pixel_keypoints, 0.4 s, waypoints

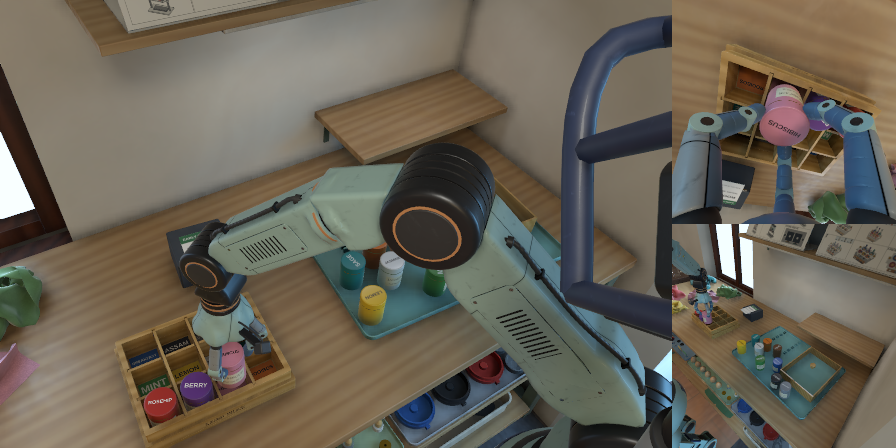R -184 224 954, -6 71 70, -94 19 -27, 46, tips 0 -31 145, 28 15 146, -26 16 146. Base. Camera 974, 5 -71 -71

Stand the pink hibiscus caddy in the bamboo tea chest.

R388657538408709532380720537t500528487i464478477m535480478
